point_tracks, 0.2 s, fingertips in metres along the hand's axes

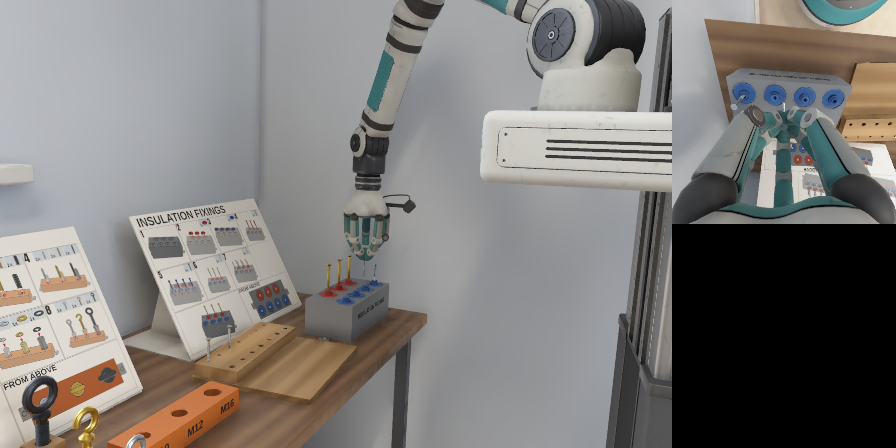R 67 69 1289, -3 99 15, -97 1 -26, 0, tips 0 -8 145, 7 -2 145, 4 6 145, -5 6 144, -8 -2 145. Base. Camera 432, 3 -99 -15
0: (366.3, 201.0, 1.271)
1: (368.3, 253.1, 1.292)
2: (359.9, 253.3, 1.286)
3 thumb: (0.000, -0.008, 0.145)
4 index: (0.007, -0.002, 0.145)
5 middle: (0.004, 0.006, 0.145)
6 ring: (-0.005, 0.006, 0.144)
7 little: (-0.008, -0.002, 0.145)
base: (0.000, 0.000, 0.000)

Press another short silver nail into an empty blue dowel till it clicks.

0: (368.8, 202.6, 1.285)
1: (370.9, 254.0, 1.306)
2: (362.6, 254.2, 1.301)
3 thumb: (0.000, -0.001, 0.141)
4 index: (-0.001, 0.001, 0.140)
5 middle: (-0.003, -0.004, 0.137)
6 ring: (0.000, -0.003, 0.138)
7 little: (0.003, 0.002, 0.138)
